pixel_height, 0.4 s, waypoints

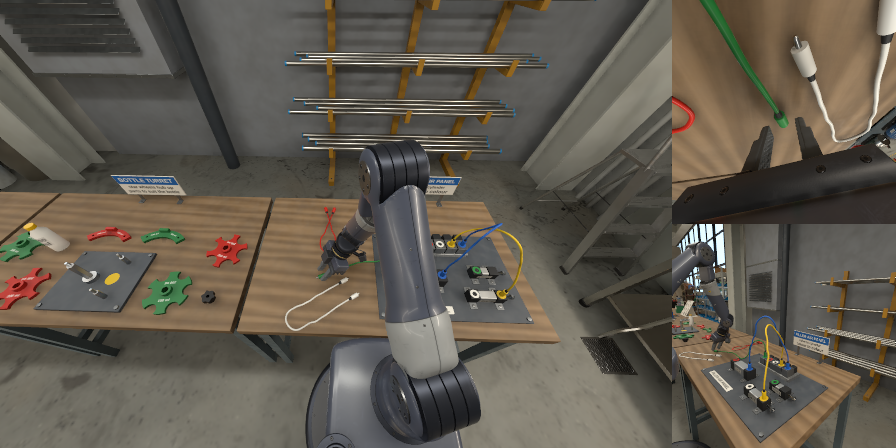R -47 734 386, -48 86 -16, 30 0 -95, 32. Base. Head 4 50. Camera 767, 0 77 64, 100 0 0

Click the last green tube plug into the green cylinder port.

R322274018500500500500 B500500500
